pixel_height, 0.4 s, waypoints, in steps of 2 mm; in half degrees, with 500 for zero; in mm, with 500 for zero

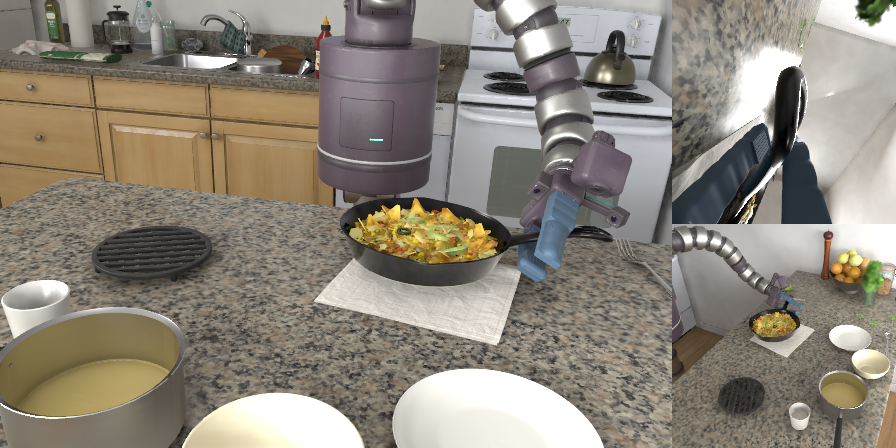R 289 357 736, -39 22 -89, 36 -85 -37, 21. Camera 1349, 1 39 92, 100 -3 0

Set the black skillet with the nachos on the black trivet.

R547236510507500512493
